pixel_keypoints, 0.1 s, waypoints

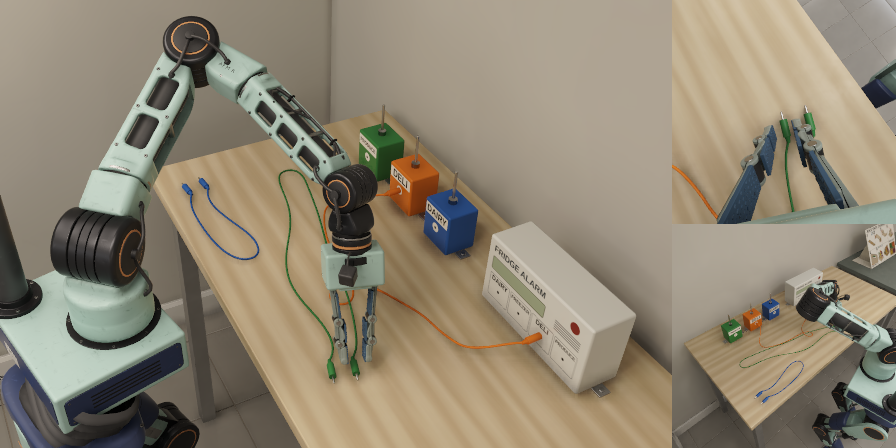R 32 209 1357, 3 95 32, -99 8 -14, 27. Base. Camera 1052, 2 -78 -62

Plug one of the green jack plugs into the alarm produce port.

R516598508532693508504697508 B500500500
